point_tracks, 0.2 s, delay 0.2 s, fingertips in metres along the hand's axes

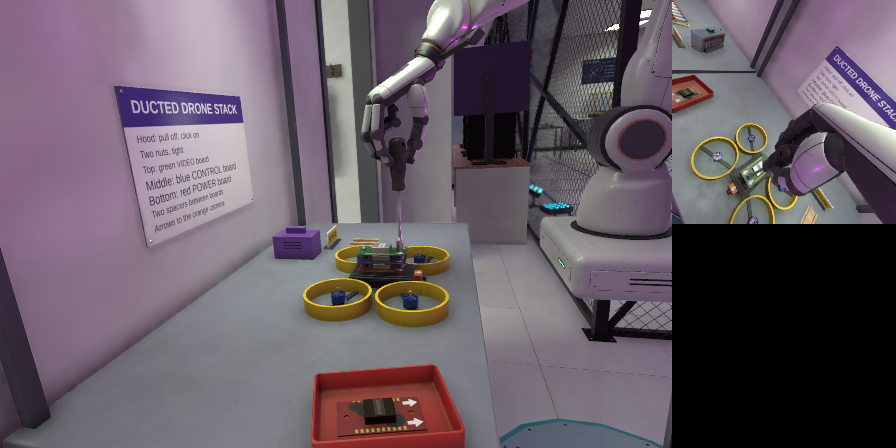R 127 -141 805, 7 97 24, -98 11 -17, 26, tips 21 43 176, 33 91 178, 9 88 178, -15 61 80, -31 59 72. Base. Camera 1215, -8 -97 -25
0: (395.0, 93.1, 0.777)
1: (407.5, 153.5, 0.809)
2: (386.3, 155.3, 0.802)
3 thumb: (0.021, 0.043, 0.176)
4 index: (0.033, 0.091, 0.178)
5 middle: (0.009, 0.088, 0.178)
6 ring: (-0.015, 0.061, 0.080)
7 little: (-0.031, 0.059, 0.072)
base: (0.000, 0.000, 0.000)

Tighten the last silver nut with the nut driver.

0: (394.9, 92.7, 0.775)
1: (404.7, 153.7, 0.801)
2: (389.4, 154.7, 0.806)
3 thumb: (0.023, 0.059, 0.172)
4 index: (0.032, 0.081, 0.175)
5 middle: (0.009, 0.081, 0.175)
6 ring: (-0.015, 0.061, 0.079)
7 little: (-0.030, 0.059, 0.073)
